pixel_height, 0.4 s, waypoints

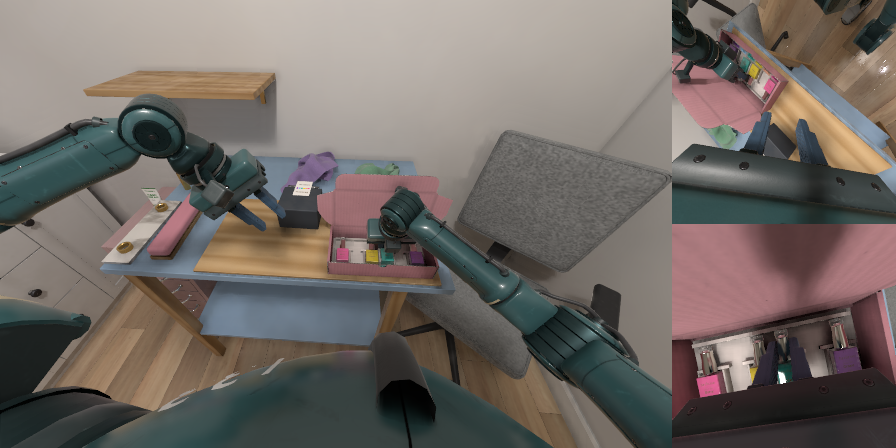R 132 471 402, 6 92 40, 100 -4 -5, 17. L -124 296 318, 46 88 16, -83 48 -27, 36. Base. Camera 512, 0 70 71, 100 0 0

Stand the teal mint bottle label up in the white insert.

R384245032492500501515 L269217215 B500500500
